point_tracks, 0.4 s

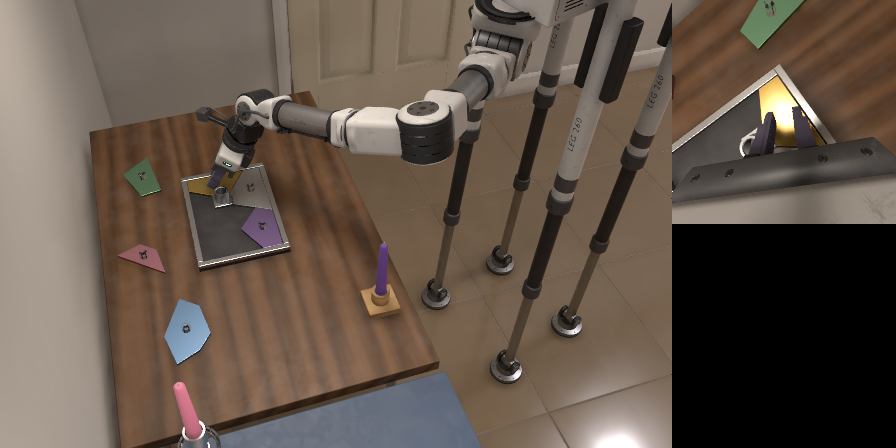R -261 -100 1466, -48 56 67, 12 -72 68, 24. Base. Camera 1030, 0 -69 -73
0: (235.3, 141.1, 1.385)
1: (211.3, 183.7, 1.451)
2: (216.3, 169.9, 1.481)
base: (0.000, 0.000, 0.000)

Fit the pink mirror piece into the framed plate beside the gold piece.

0: (231.0, 132.6, 1.360)
1: (207.0, 177.0, 1.425)
2: (211.5, 163.0, 1.455)
